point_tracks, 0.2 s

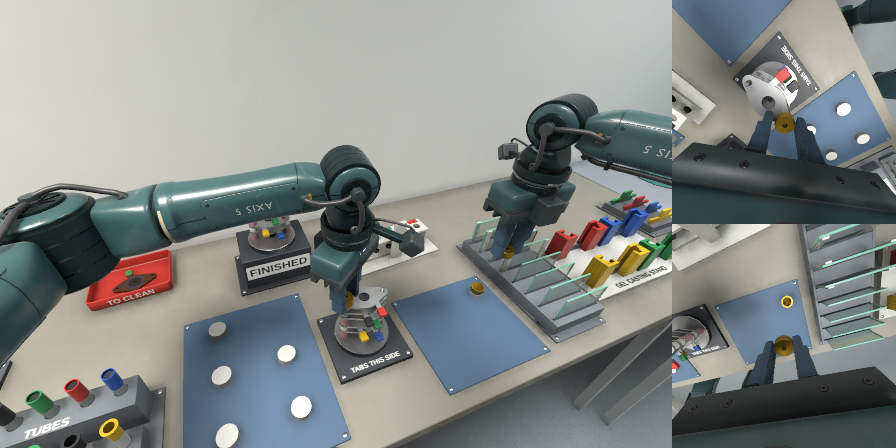R 283 39 524, 0 80 60, 95 -18 24, 25. L 15 113 493, 0 80 60, -53 51 -67, 31. Base. Head 0 37. Camera 504, 0 -80 -60
0: (533.5, 182.8, 0.452)
1: (494.6, 248.9, 0.519)
2: (517.0, 243.7, 0.530)
10: (346.2, 236.0, 0.420)
11: (336.1, 306.8, 0.475)
12: (352.8, 284.9, 0.510)
base: (0.000, 0.000, 0.000)
head: (-0.005, 0.647)

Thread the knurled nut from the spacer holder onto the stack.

0: (533.5, 182.7, 0.452)
1: (495.6, 248.6, 0.519)
2: (516.0, 243.8, 0.529)
10: (346.5, 236.1, 0.420)
11: (344.5, 306.4, 0.476)
12: (345.2, 285.6, 0.509)
